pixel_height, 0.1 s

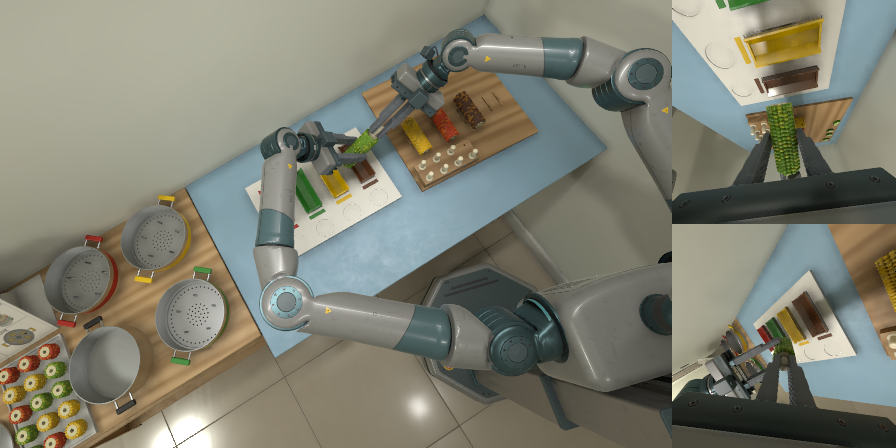R 50 852 474, -64 71 -31, 77 56 -30, 14. L -5 903 447, 64 70 31, -43 0 90, 45. Base. Camera 1086, -7 96 26, 100 7 0

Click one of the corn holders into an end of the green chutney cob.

R377129235500500500516 L355148183500499500488 B500500500
